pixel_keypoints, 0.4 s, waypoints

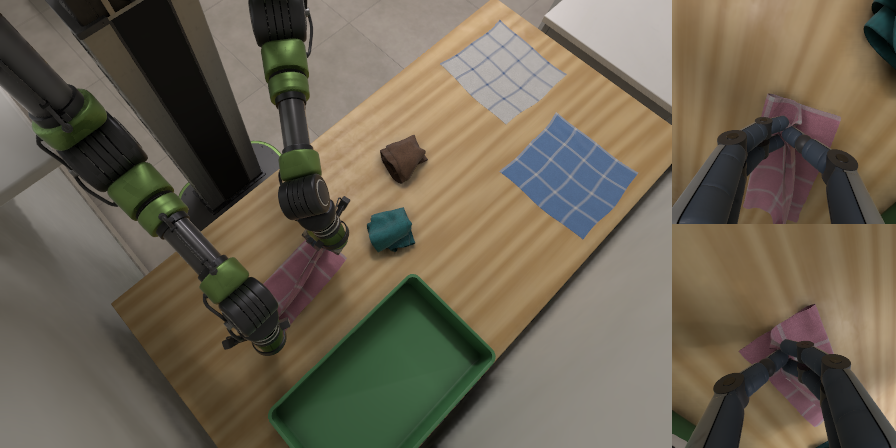R -149 210 903, -13 3 99, -37 -93 -2, 0, tips 0 -4 145, 12 5 147, -12 4 147. L -36 43 957, -16 23 96, 82 57 1, 0, tips 0 7 145, 12 -3 146, -12 -5 147. Base. Camera 1750, 1 -33 -94

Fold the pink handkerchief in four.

R422647490427636491424624491t500525485i500479488m500479489 L478491491479515491469506492t500474485i500518489m500521489 B500500500
